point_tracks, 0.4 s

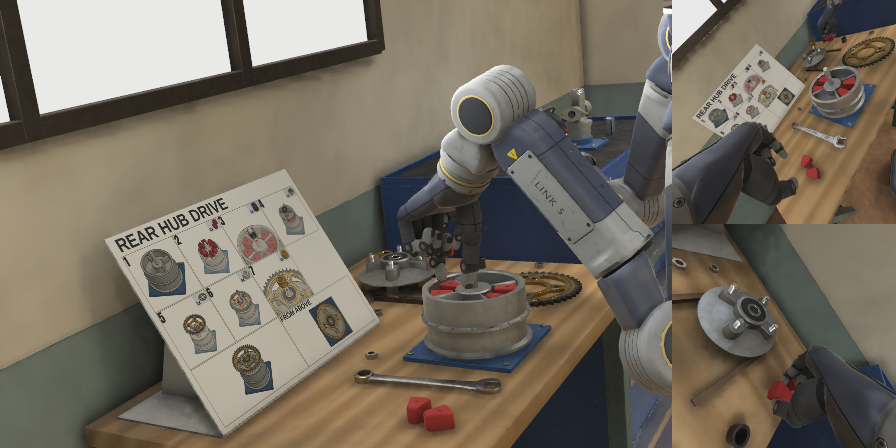R 210 38 1809, 16 91 38, -96 6 26, 11, tips 15 28 124, 15 64 125, 7 44 64, -9 41 57, -21 41 52. L 139 58 1110, 13 96 24, 54 14 -83, 17, tips 15 -24 124, 15 -70 126, 6 -43 74, -10 -40 66, -21 -39 59. Base. Camera 544, -12 -96 -24
0: (436.7, 184.9, 1.763)
1: (452.1, 242.0, 1.805)
2: (436.2, 242.9, 1.813)
3: (0.015, 0.028, 0.124)
4: (0.015, 0.064, 0.125)
5: (0.007, 0.044, 0.064)
6: (-0.009, 0.041, 0.057)
7: (-0.021, 0.041, 0.052)
10: (442.2, 172.8, 1.081)
11: (462.5, 274.6, 1.094)
12: (442.2, 268.9, 1.125)
13: (0.015, -0.024, 0.124)
14: (0.015, -0.070, 0.126)
15: (0.006, -0.043, 0.074)
16: (-0.010, -0.040, 0.066)
17: (-0.021, -0.039, 0.059)
base: (0.000, 0.000, 0.000)

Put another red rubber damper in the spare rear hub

0: (413.8, 149.7, 1.709)
1: (427.4, 209.6, 1.752)
2: (416.8, 210.3, 1.757)
3: (0.016, 0.043, 0.120)
4: (0.017, 0.050, 0.121)
5: (0.007, 0.045, 0.062)
6: (-0.010, 0.042, 0.056)
7: (-0.021, 0.041, 0.051)
10: (442.1, 172.9, 1.081)
11: (462.3, 274.7, 1.094)
12: (442.1, 269.0, 1.125)
14: (0.015, -0.069, 0.126)
17: (-0.022, -0.039, 0.059)
